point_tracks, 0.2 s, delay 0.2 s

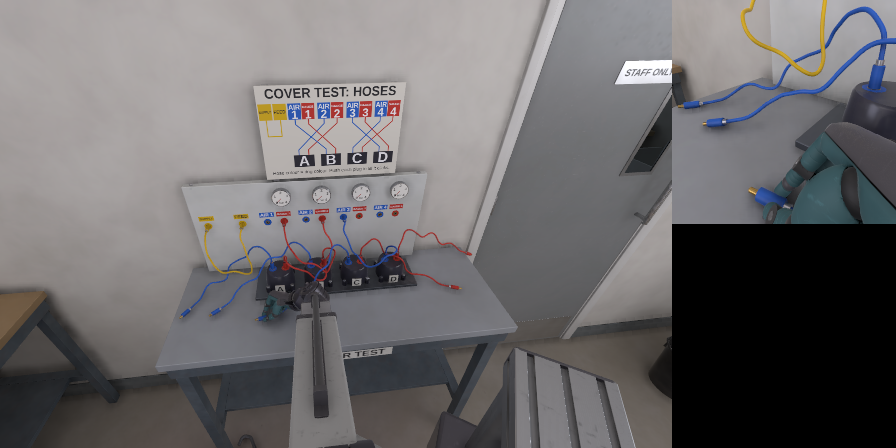R -236 311 1005, -56 80 23, -46 -53 71, 0, tips 18 39 122, 16 61 122, 7 32 74, -8 28 68, -16 31 58. Base. Head -64 35. Camera 1696, 0 -82 -58
0: (283.4, 288.8, 0.977)
1: (265.8, 317.7, 0.998)
2: (264.0, 313.2, 1.012)
3: (0.018, 0.039, 0.122)
4: (0.016, 0.061, 0.122)
5: (0.007, 0.032, 0.074)
6: (-0.008, 0.028, 0.068)
7: (-0.016, 0.031, 0.058)
base: (0.000, 0.000, 0.000)
head: (-1.123, 0.615)

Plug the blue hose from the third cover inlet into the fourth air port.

0: (283.1, 286.4, 0.971)
1: (265.5, 315.6, 0.992)
2: (263.7, 311.0, 1.007)
3: (0.018, 0.060, 0.112)
4: (0.019, 0.040, 0.115)
5: (0.007, 0.033, 0.069)
6: (-0.008, 0.029, 0.064)
